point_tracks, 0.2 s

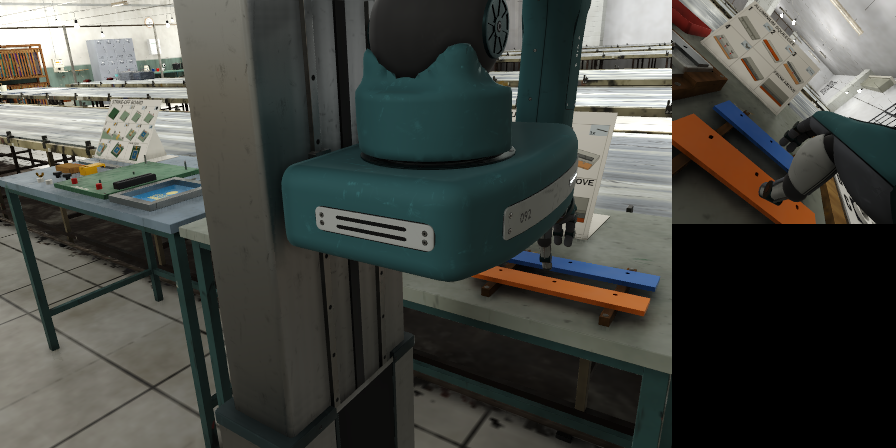R 383 46 917, 22 83 51, 58 -53 61, 60, tips 15 9 124, 21 84 126, 4 85 126. Base. Camera 460, -6 -94 -33
0: (552.8, 190.4, 0.856)
1: (545.9, 262.8, 0.893)
2: (560.9, 236.9, 0.942)
3: (0.015, 0.009, 0.124)
4: (0.021, 0.084, 0.126)
5: (0.004, 0.085, 0.126)
base: (0.000, 0.000, 0.000)

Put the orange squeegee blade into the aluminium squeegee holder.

0: (551.9, 206.3, 0.869)
1: (544.2, 278.6, 0.899)
2: (559.1, 254.1, 0.951)
4: (0.021, 0.085, 0.126)
